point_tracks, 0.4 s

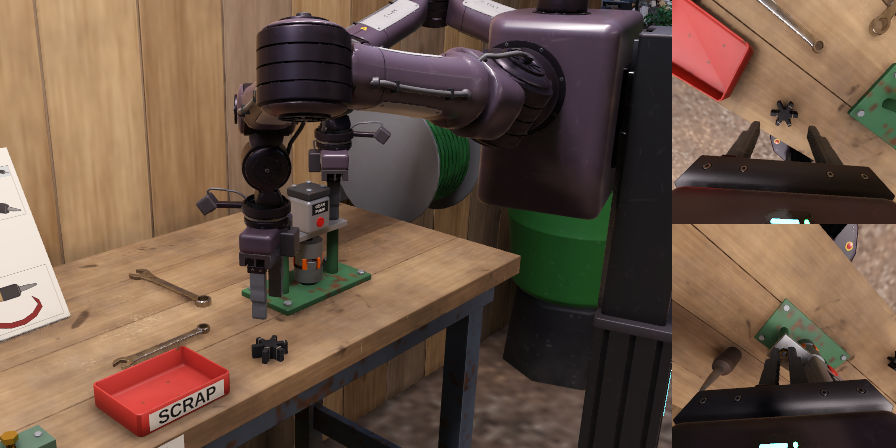R -6 -24 1405, -1 94 33, 5 34 -94, 12. L -101 111 1134, -2 94 34, 22 -32 92, 68. Base. Camera 578, 1 -94 -33
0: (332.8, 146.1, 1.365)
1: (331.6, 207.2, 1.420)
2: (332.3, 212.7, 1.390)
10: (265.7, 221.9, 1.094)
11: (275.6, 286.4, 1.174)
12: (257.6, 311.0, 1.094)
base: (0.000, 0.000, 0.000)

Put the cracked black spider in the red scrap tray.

0: (333.0, 146.3, 1.365)
1: (334.1, 206.2, 1.427)
2: (330.3, 214.2, 1.383)
10: (265.7, 222.0, 1.094)
11: (275.6, 286.5, 1.174)
12: (257.7, 311.1, 1.094)
